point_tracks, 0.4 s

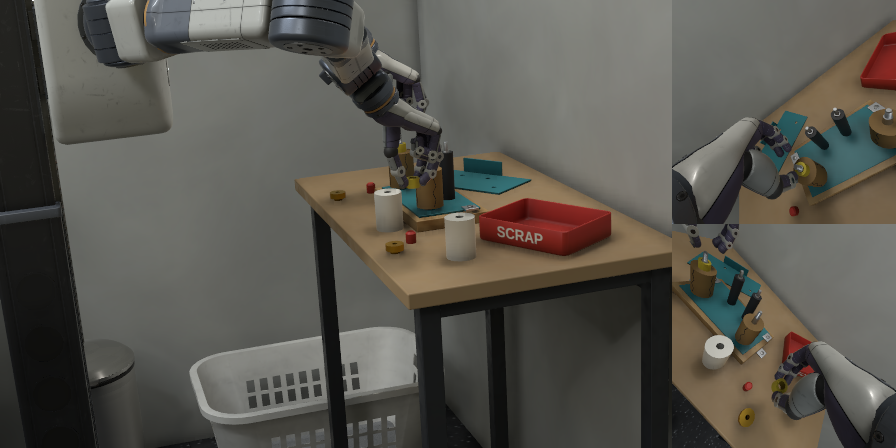R 120 -73 1741, 8 96 28, 87 -20 45, 14, tips 15 31 124, 24 60 125, 6 61 125, -10 41 57, -22 41 51. L 119 -184 2010, 8 96 27, -96 15 -23, 29, tips 15 -24 124, 24 -69 125, 7 -69 125, -10 -40 66, -21 -39 60. Base. Camera 540, -8 -96 -28
0: (406.9, 101.1, 1.707)
1: (402.2, 178.6, 1.733)
2: (420.6, 174.5, 1.748)
3: (0.015, 0.031, 0.124)
4: (0.024, 0.060, 0.125)
5: (0.006, 0.061, 0.125)
6: (-0.010, 0.041, 0.057)
7: (-0.022, 0.041, 0.051)
10: (396.1, 55.3, 1.977)
11: (387.6, 123.2, 2.004)
12: (413.4, 119.8, 2.016)
13: (0.015, -0.024, 0.124)
14: (0.024, -0.069, 0.125)
15: (0.007, -0.069, 0.125)
16: (-0.010, -0.040, 0.066)
17: (-0.021, -0.039, 0.060)
base: (0.000, 0.000, 0.000)

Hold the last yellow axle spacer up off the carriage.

0: (400.9, 150.4, 1.660)
1: (400.9, 228.5, 1.688)
2: (410.5, 225.4, 1.700)
3: (0.016, 0.043, 0.121)
4: (0.023, 0.054, 0.124)
5: (0.006, 0.056, 0.123)
6: (-0.010, 0.044, 0.056)
7: (-0.021, 0.041, 0.051)
10: (394.1, 75.0, 1.981)
11: (385.4, 142.4, 2.009)
12: (411.4, 139.1, 2.019)
